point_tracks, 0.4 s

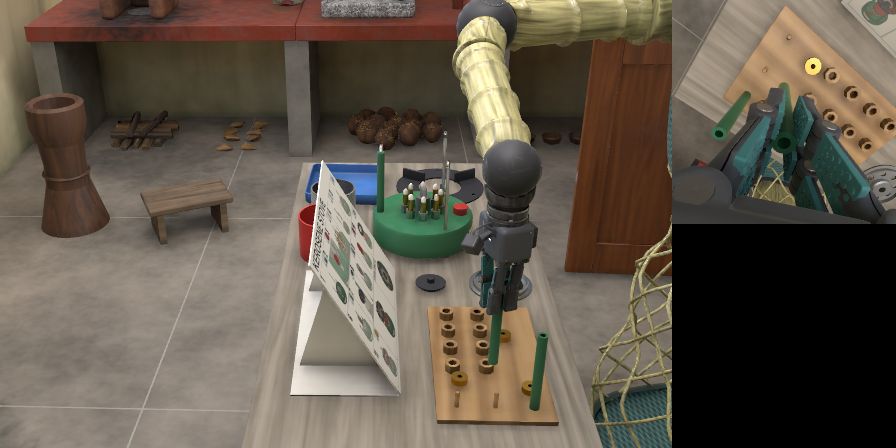R 263 121 1349, 1 89 46, -32 -44 84, 11. Camera 943, -2 -88 -47
0: (504.3, 232.7, 1.293)
1: (502.4, 302.9, 1.336)
2: (493.2, 293.2, 1.362)

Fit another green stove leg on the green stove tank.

0: (492.5, 182.2, 1.354)
1: (489.9, 249.5, 1.401)
2: (484.8, 243.9, 1.418)
